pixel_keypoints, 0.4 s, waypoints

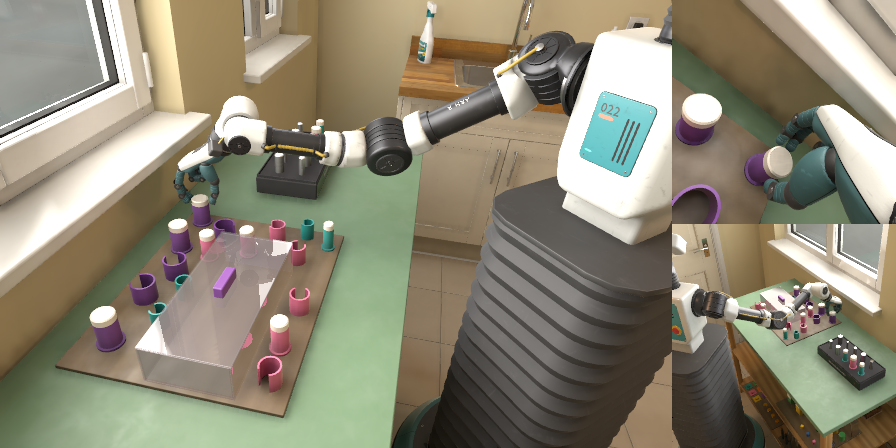R -313 -61 1045, -5 83 55, -99 -12 9, 43, tips 15 17 125, 24 76 125, 6 75 125, -10 40 66, -22 40 59. Base. Camera 616, 5 -83 -55

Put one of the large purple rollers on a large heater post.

R358392505375465505354462504t500506500i500492500m500492500r500500500l500500500 B500500500
